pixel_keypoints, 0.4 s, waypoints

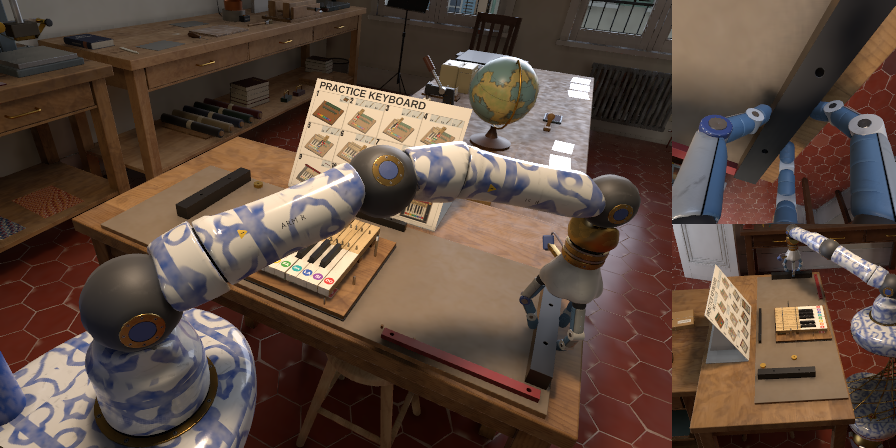R 367 177 753, -6 83 55, 88 30 -36, 46, tips 0 -23 148, 29 20 147, -28 21 147. Base. Camera 585, 5 -83 -55

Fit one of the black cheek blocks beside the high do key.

R737569498696641494727657501t500521488i491480494m508481495 B500500500
